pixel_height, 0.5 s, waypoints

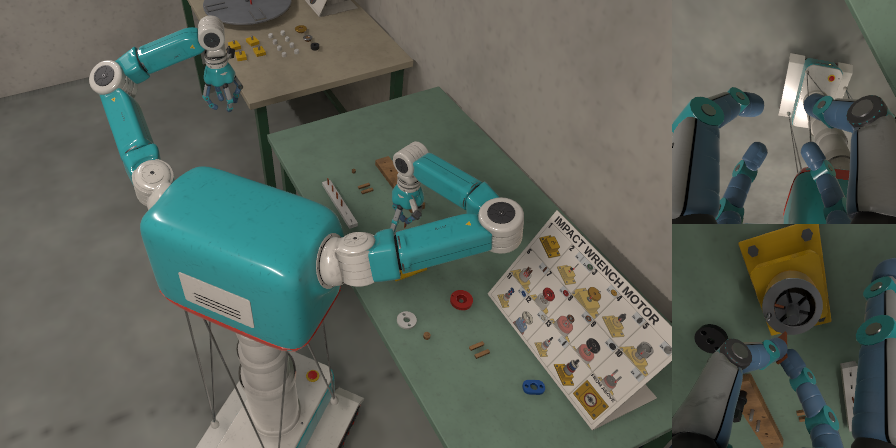R 167 1177 1112, 0 100 0, -81 0 59, 0, tips 0 -6 122, 80 0 121, 0 5 123, -76 0 122. L -332 997 1404, 1 100 0, 87 -1 49, 43, tips 0 28 123, 28 0 123, 0 -28 123, -29 0 123. Base. Camera 1329, -1 73 68, 100 2 0

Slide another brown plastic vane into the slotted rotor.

R405225126500501500500t500508495i504500498m500487492r500500501 L224101331500500500501t500500500i500500500m500500500r499500500 B500500500
